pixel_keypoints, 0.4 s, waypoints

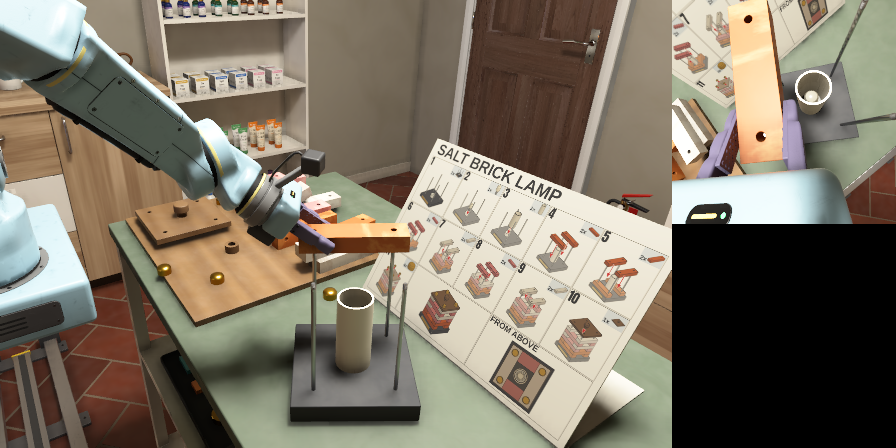R -16 25 691, 79 54 30, 2 46 -89, 40. Base. Camera 544, 2 -89 -46

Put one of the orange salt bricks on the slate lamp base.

R418553569487603557487634574 B500500500
